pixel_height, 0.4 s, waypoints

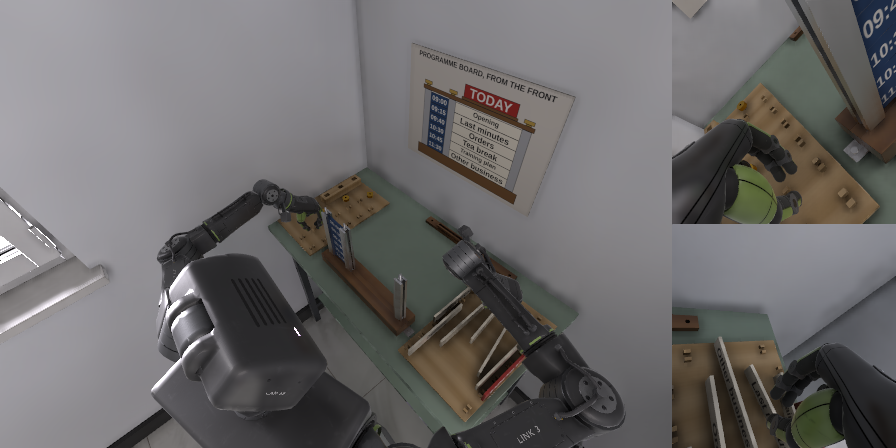R 288 812 438, -2 100 0, 99 2 -13, 13, tips 15 32 124, 23 61 126, 6 61 125, -10 40 66, -21 39 60. L -186 873 802, 0 100 0, -91 0 -42, 16, tips 15 -31 124, 23 -62 126, 6 -62 126, -10 -40 66, -21 -39 59. Base. Camera 939, -9 73 67, 99 12 0

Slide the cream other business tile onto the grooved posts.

R491307101501556500501t500500500i500500500m500500500l500500500 L312225067500500500501t500500500i500500500m500499500r500500500l500500499 B500500500
